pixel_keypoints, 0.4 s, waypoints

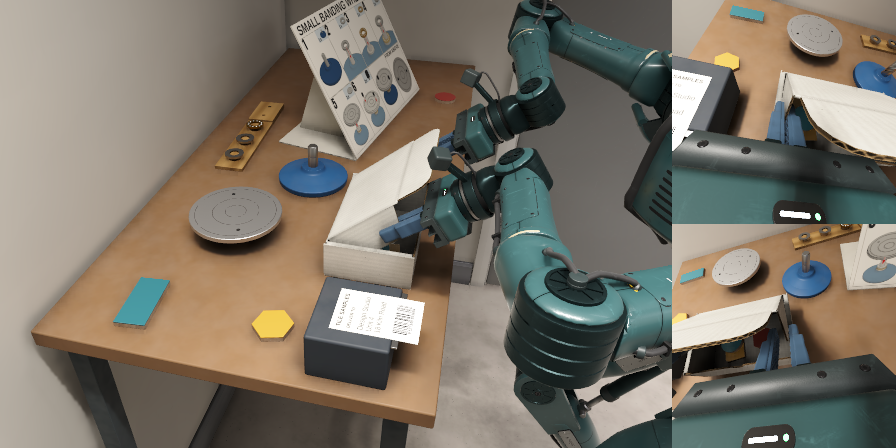R 152 -115 984, -79 36 49, 22 -58 78, 15. L 81 12 849, -79 36 50, 25 -56 79, 2. Base. Camera 609, 1 -81 -59

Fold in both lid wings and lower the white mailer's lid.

R644283478587357488589343488 L624466500554505498551516502 B500500500
